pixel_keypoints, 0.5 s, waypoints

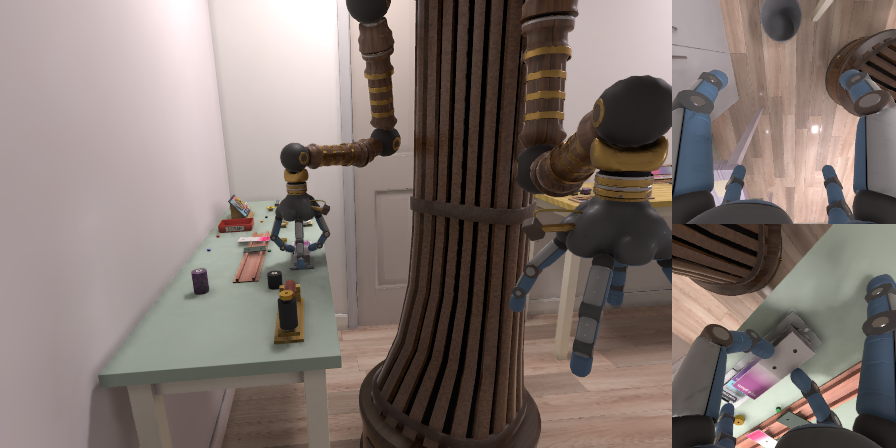R -106 82 1215, 4 96 28, -100 6 -8, 39, tips 0 -31 163, 136 0 166, 0 27 162, -136 0 165. L 364 138 553, 4 96 27, -74 -16 65, 195, tips 0 110 179, 110 0 179, 0 -110 179, -110 0 179. Base. Camera 445, -4 -96 -27

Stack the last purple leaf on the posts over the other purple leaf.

R462484501473540501457542501t500502498i500500500m500498499r499500500 L773525502 B500499500
